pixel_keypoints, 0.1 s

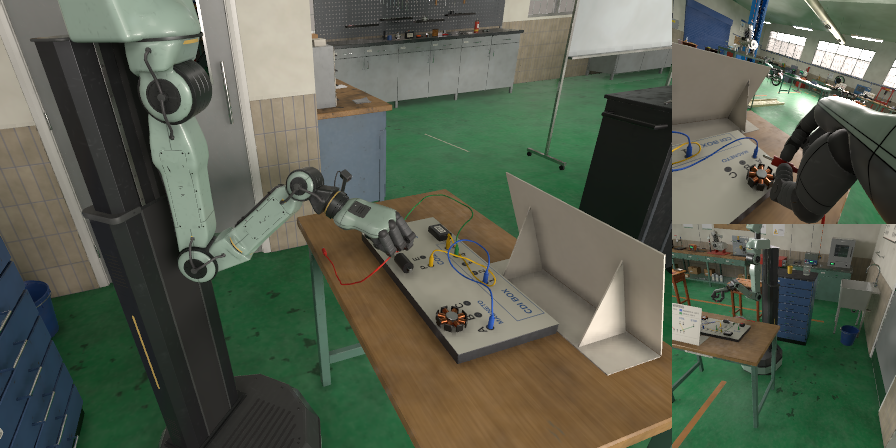R 145 60 936, 55 73 41, 63 -3 -78, 0, tips 22 43 128, 25 66 131, 8 54 76, -13 52 68. Base. Camera 700, -5 -88 -48

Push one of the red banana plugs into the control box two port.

R537461512561522506569520509t503518490i504482488m500499501r500500500 B500500500
